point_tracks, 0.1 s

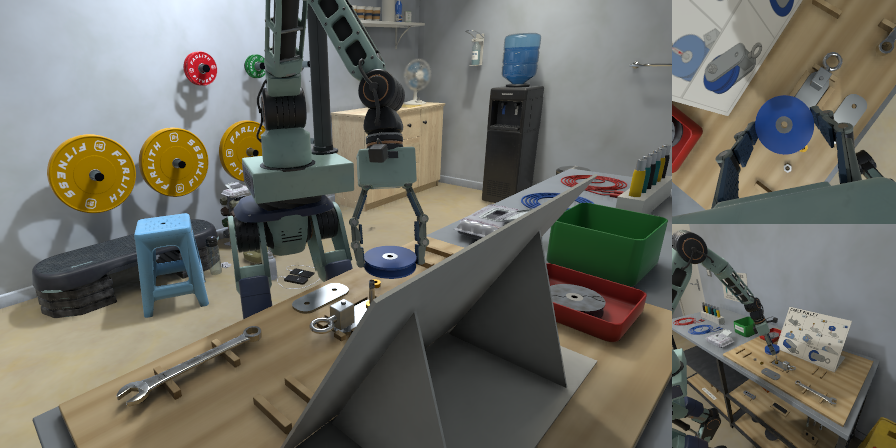R 93 55 750, 5 100 1, -100 5 -2, 89. Base. Camera 424, -4 -94 -35
0: (385.5, 185.2, 0.749)
1: (420.4, 253.0, 0.751)
2: (357.4, 256.3, 0.749)
base: (0.000, 0.000, 0.000)

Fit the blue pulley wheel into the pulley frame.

0: (371.8, 190.7, 0.735)
1: (403.3, 260.7, 0.735)
2: (344.5, 262.3, 0.737)
